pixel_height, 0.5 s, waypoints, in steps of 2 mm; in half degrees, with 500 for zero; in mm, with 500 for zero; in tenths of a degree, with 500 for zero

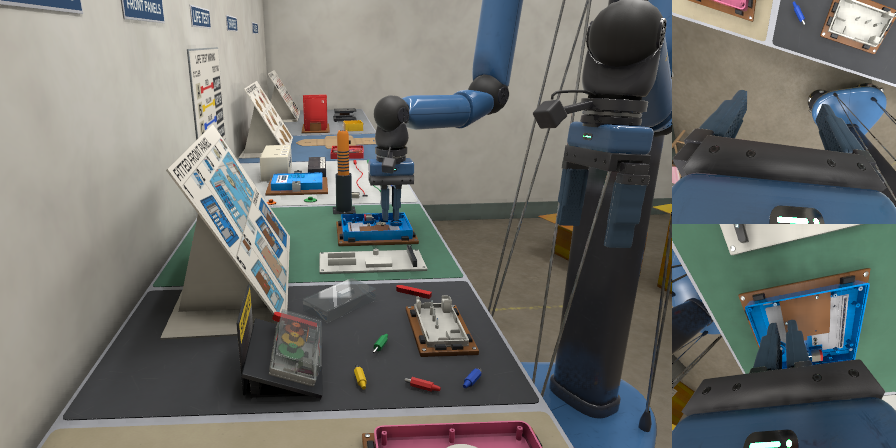R 115 371 1142, 0 100 0, -100 0 -3, 13. L 310 221 618, -7 99 -9, -12 8 99, 94. Base. Camera 1227, -1 32 95, 100 2 0

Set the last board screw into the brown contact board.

R405225429500500500500 L591225503 B500500500
